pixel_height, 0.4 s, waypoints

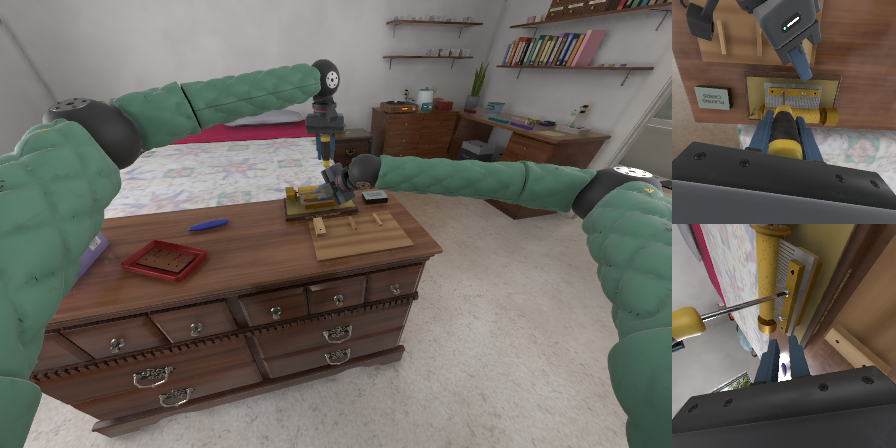R -52 348 658, -61 58 54, 43 82 -38, 14. L -33 245 721, 0 100 0, -100 0 -5, 29. Base. Head -6 35. Camera 461, 0 59 81, 100 0 0

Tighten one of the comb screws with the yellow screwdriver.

R319192113 L325154217500400500471 B500500500
